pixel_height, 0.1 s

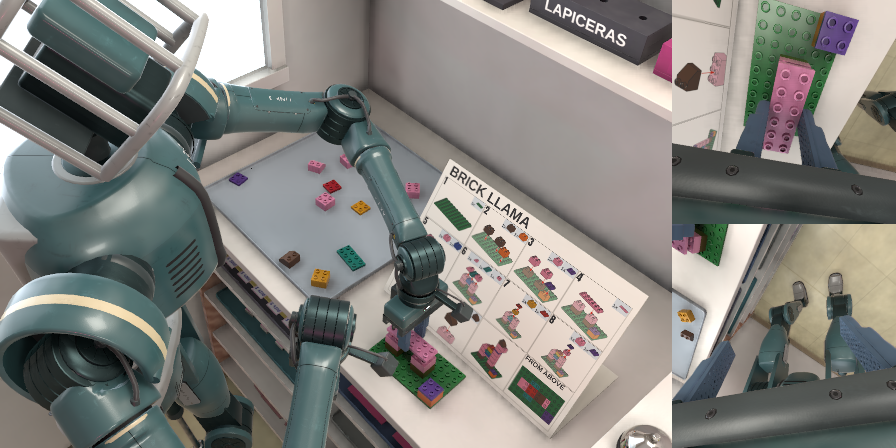R -29 905 586, -6 96 26, -8 26 -96, 110. L 127 1048 758, 0 100 0, -74 0 -67, 30. Base. Camera 1120, -1 71 71, 100 1 0

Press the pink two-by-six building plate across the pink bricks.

R320375214 L411336072500500500470 B500500500
